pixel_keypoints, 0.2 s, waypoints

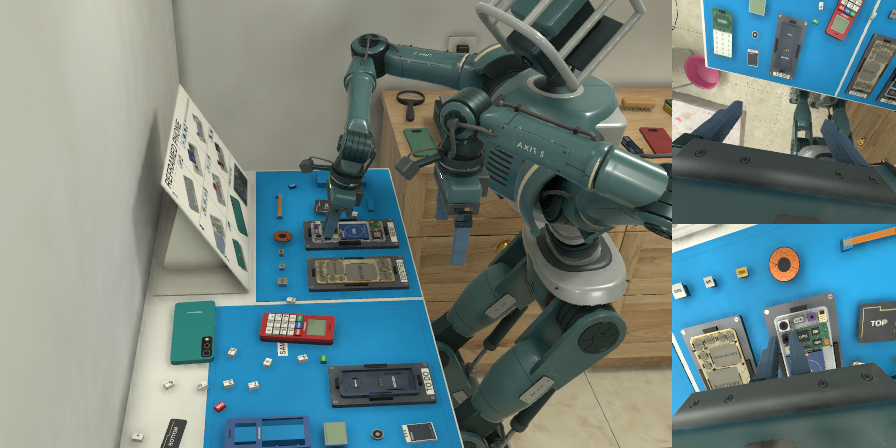R -16 10 1717, -26 80 54, -7 -57 82, 15. L 177 16 1232, -3 82 57, -8 -57 82, 110. Base. Camera 1032, 3 -82 -57

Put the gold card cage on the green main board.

R486440490476519490475502493 L621415500 B500500500
